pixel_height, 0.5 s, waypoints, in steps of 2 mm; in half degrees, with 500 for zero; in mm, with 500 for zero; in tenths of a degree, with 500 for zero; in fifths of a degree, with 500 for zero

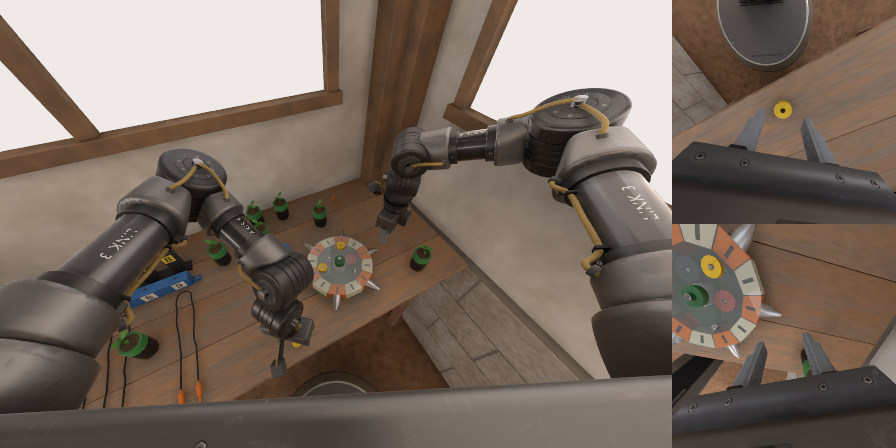R 159 550 422, 0 100 0, 60 0 80, 50. L -109 638 148, 0 100 0, -97 0 24, 50. Base. Head -3 50. Camera 1522, 0 77 64, 100 0 0

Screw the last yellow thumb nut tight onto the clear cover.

R386233486 L296340423500499501500 E500500
